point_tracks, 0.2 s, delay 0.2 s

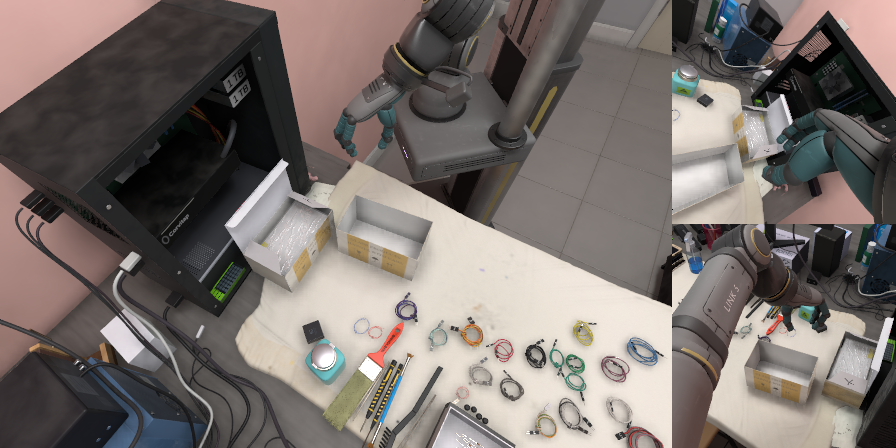R 49 -123 552, 7 53 85, -98 18 -3, 34, tips 13 16 105, 18 62 106, 3 62 105. Camera 680, -7 -53 -85
0: (366.9, 77.7, 0.451)
1: (383.1, 141.8, 0.553)
2: (349.3, 147.7, 0.551)
3: (0.013, 0.016, 0.105)
4: (0.018, 0.062, 0.106)
5: (0.003, 0.062, 0.105)

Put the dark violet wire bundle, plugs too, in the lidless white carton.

0: (396.2, 168.9, 0.447)
1: (403.4, 217.2, 0.549)
2: (376.8, 221.7, 0.548)
3: (0.013, 0.022, 0.104)
4: (0.018, 0.055, 0.105)
5: (0.003, 0.058, 0.104)
